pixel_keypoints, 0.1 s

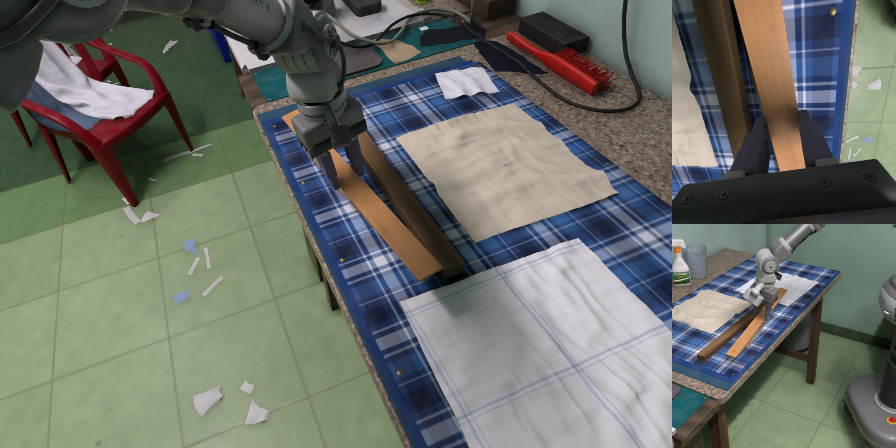R 14 -82 726, 24 66 71, -86 48 -15, 35. Camera 544, -9 -67 -73

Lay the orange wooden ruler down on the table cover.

R475354535491439531480446536
